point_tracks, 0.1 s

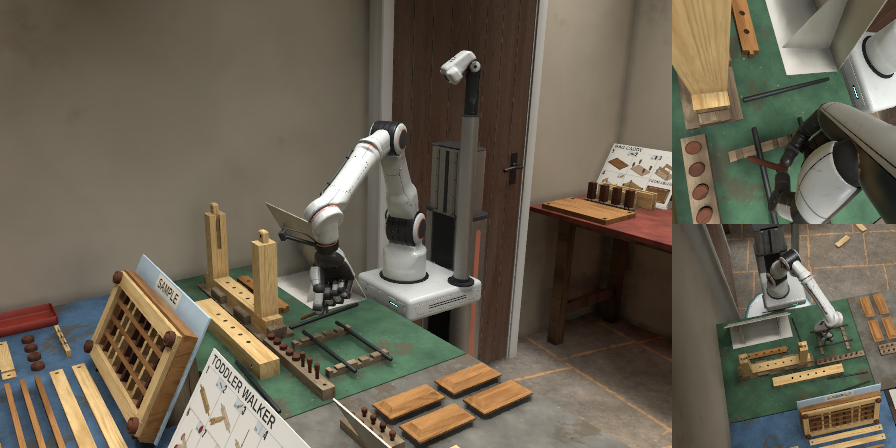R -40 253 1717, -8 98 -16, 25 17 95, 1, tips 24 50 154, 26 79 156, 9 64 89, -15 61 79, -31 60 72. Base. Camera 1595, 0 -96 -29
0: (324.0, 271.6, 1.736)
1: (319.3, 314.9, 1.707)
2: (321.3, 315.1, 1.727)
3: (0.024, 0.050, 0.154)
4: (0.026, 0.079, 0.156)
5: (0.009, 0.064, 0.089)
6: (-0.015, 0.061, 0.079)
7: (-0.031, 0.060, 0.072)
base: (0.000, 0.000, 0.000)

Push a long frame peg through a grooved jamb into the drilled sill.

0: (323.7, 269.4, 1.752)
1: (317.8, 312.3, 1.733)
2: (318.9, 312.0, 1.753)
3: (0.026, 0.056, 0.151)
4: (0.027, 0.074, 0.154)
5: (0.009, 0.063, 0.089)
6: (-0.015, 0.062, 0.079)
